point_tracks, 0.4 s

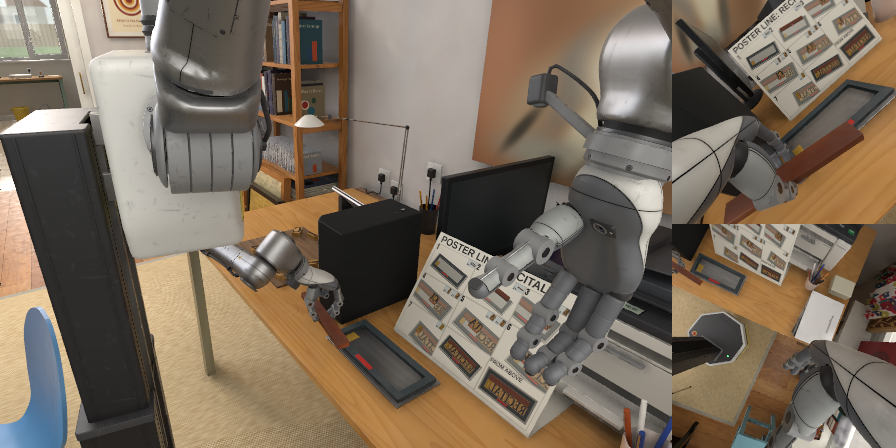R 146 82 371, -74 68 -2, 57 64 52, 104, tips 9 -10 133, 25 112 135, 7 113 135, -11 113 131. L -32 232 1108, -1 91 41, -90 17 -40, 25, tips 15 -30 134, 26 -72 135, 7 -72 135, -11 -46 61. Base. Camera 750, 0 -92 -40
0: (606.5, 224.0, 0.373)
1: (476.3, 277.4, 0.339)
2: (529.4, 352.9, 0.403)
3: (0.009, -0.010, 0.133)
4: (0.025, 0.112, 0.135)
5: (0.007, 0.113, 0.135)
6: (-0.011, 0.113, 0.131)
10: (322.3, 273.2, 1.058)
11: (314.4, 315.7, 1.099)
12: (330.5, 311.2, 1.117)
13: (0.015, -0.030, 0.134)
14: (0.026, -0.072, 0.135)
15: (0.007, -0.072, 0.135)
16: (-0.011, -0.046, 0.061)
base: (0.000, 0.000, 0.000)

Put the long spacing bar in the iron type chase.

0: (607.0, 224.7, 0.372)
1: (476.5, 278.0, 0.338)
2: (529.5, 353.5, 0.403)
10: (358.2, 286.0, 1.010)
11: (351.2, 329.3, 1.053)
12: (361.5, 325.0, 1.069)
13: (0.016, -0.043, 0.130)
14: (0.025, -0.064, 0.133)
15: (0.007, -0.067, 0.133)
